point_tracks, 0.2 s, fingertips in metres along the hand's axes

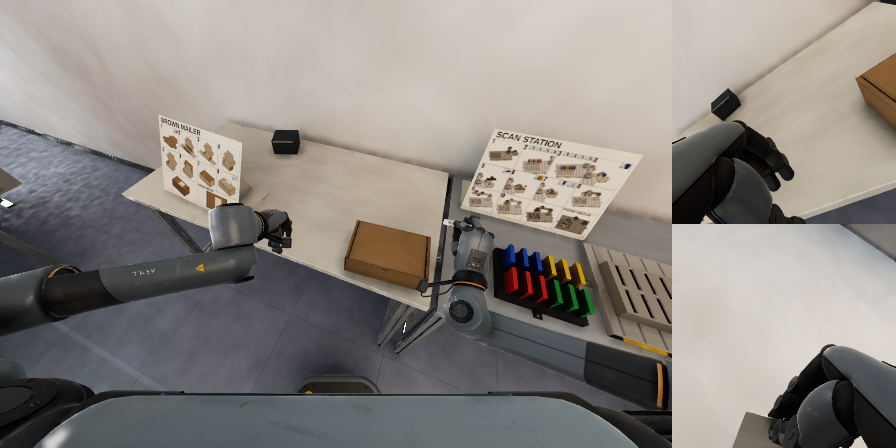R 314 7 571, 23 -44 87, 21 -85 -49, 0, tips 17 39 123, 24 50 125, 6 55 124, -14 43 56. L -146 46 606, 1 63 78, -14 77 -62, 36, tips 16 -20 124, 26 -73 125, 6 -73 124, -15 -73 121. Base. Head 0 51. Camera 671, 0 -63 -78
0: (472.5, 251.7, 0.467)
1: (456.3, 229.0, 0.576)
2: (460.1, 222.4, 0.567)
3 thumb: (0.017, 0.039, 0.123)
4 index: (0.024, 0.050, 0.125)
5 middle: (0.006, 0.055, 0.124)
6 ring: (-0.014, 0.043, 0.056)
10: (270.7, 210.0, 0.513)
11: (277.8, 248.7, 0.589)
12: (283.9, 231.6, 0.624)
13 thumb: (0.016, -0.020, 0.124)
14 index: (0.026, -0.073, 0.125)
15 middle: (0.006, -0.073, 0.124)
16 ring: (-0.015, -0.073, 0.121)
base: (0.000, 0.000, 0.000)
head: (0.002, 0.894)

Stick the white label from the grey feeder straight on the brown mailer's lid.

0: (472.2, 251.8, 0.467)
1: (456.2, 229.1, 0.576)
2: (459.9, 222.5, 0.566)
3 thumb: (0.018, 0.046, 0.121)
4 index: (0.024, 0.044, 0.122)
5 middle: (0.006, 0.054, 0.124)
6 ring: (-0.013, 0.043, 0.056)
10: (270.7, 210.1, 0.513)
11: (277.8, 248.7, 0.589)
12: (284.0, 231.6, 0.624)
15 middle: (0.006, -0.074, 0.125)
base: (0.000, 0.000, -0.110)
head: (-0.001, 0.894)
